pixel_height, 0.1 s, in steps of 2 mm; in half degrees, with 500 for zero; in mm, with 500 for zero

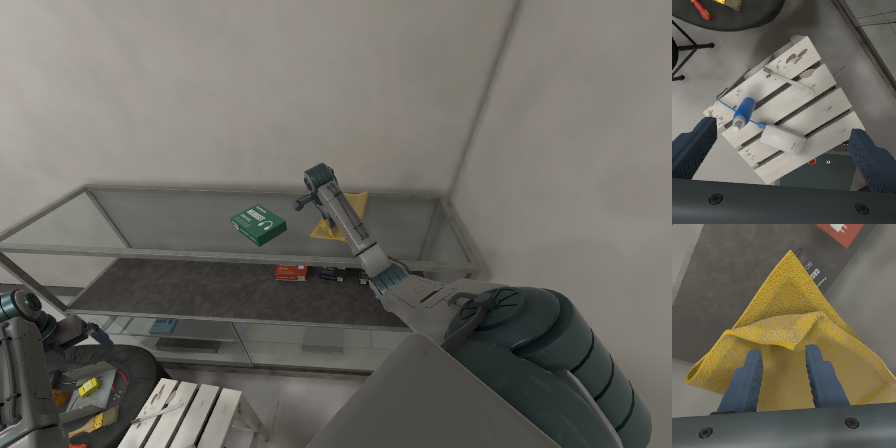R -24 530 685, 12 95 28, -57 -16 81, 35. L -624 627 252, 0 100 0, 75 0 67, 110. Camera 1617, 0 62 78, 100 0 0

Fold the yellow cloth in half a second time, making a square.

R328210564508508514500 L077360495500500500500
